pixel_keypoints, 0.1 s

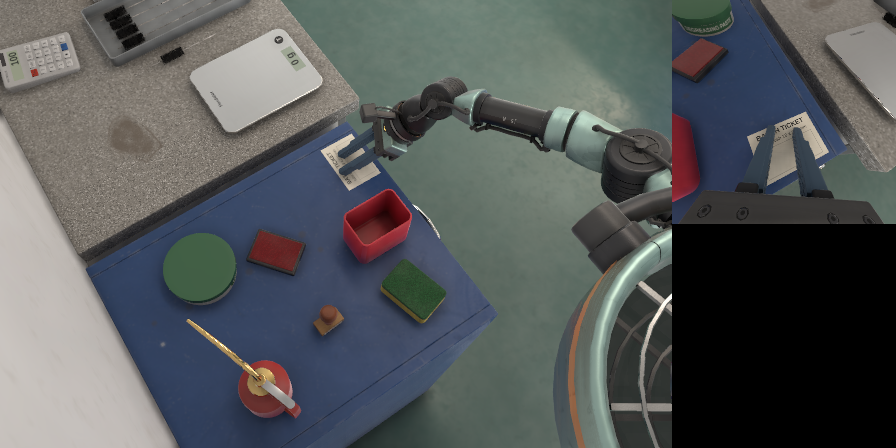R 18 -116 1145, -63 34 70, -6 -92 40, 25. Camera 1020, 0 -40 -92

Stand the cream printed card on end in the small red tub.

R564356508520413509519386507
